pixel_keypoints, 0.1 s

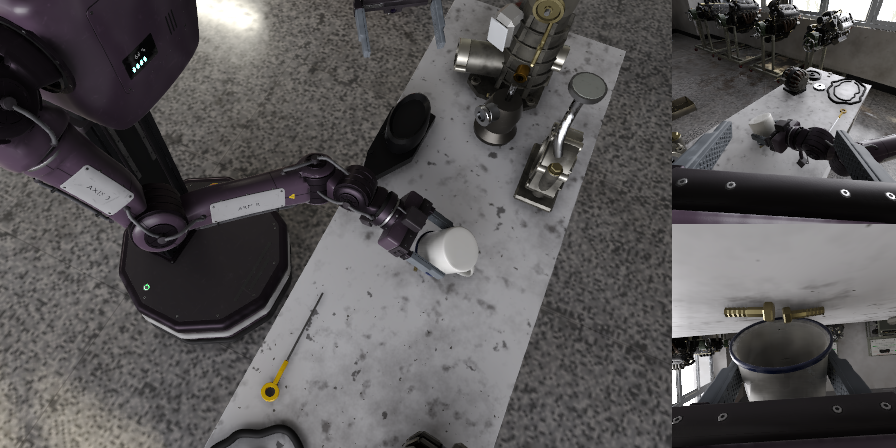R 204 53 974, 81 56 15, 47 -79 40, 80. L 109 -291 851, 13 98 -12, -99 13 -4, 110. Camera 1747, 1 -44 -90

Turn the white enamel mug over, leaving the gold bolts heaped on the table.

R557487500600568504617516496 L555135500526237500605223500
